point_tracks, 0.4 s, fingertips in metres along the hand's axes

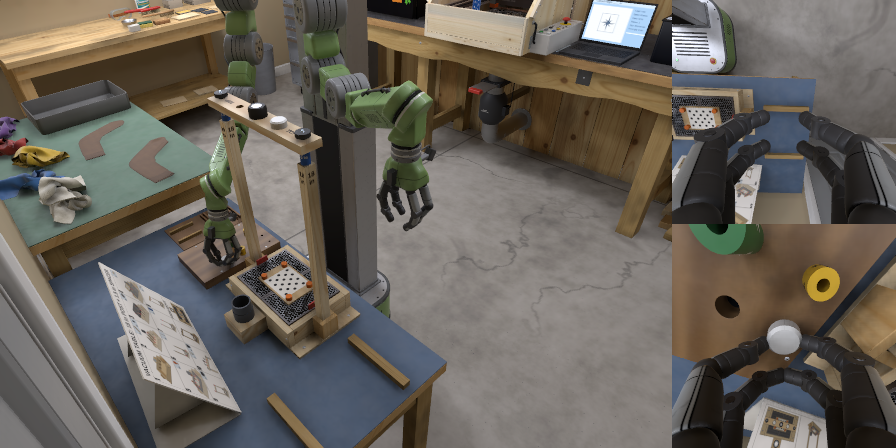R -358 118 1473, -2 92 40, 94 15 -29, 28, tips 18 -21 145, 18 23 146, -18 5 139, -18 -5 139. L 149 -15 1017, 7 80 60, 66 41 -62, 30, tips 18 23 147, 18 -23 147, -18 -23 147, -18 23 146. Base. Camera 1663, -6 -80 -60
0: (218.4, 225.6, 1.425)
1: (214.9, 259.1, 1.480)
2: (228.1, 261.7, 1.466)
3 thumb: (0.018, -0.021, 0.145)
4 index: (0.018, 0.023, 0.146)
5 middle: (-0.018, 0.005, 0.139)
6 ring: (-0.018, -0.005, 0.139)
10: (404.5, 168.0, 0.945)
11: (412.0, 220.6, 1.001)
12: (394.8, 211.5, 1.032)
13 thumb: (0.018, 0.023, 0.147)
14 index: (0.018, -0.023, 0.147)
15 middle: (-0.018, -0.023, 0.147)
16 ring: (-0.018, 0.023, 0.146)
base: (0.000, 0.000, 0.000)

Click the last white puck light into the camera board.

0: (213.1, 208.7, 1.385)
1: (211.8, 244.2, 1.438)
2: (221.1, 245.9, 1.428)
3 thumb: (0.019, 0.010, 0.130)
4 index: (0.018, -0.023, 0.120)
5 middle: (-0.018, -0.021, 0.124)
6 ring: (-0.018, 0.020, 0.124)
10: (404.5, 167.8, 0.945)
11: (412.0, 220.5, 1.002)
12: (394.8, 211.3, 1.032)
13 thumb: (0.018, 0.022, 0.147)
14 index: (0.018, -0.022, 0.147)
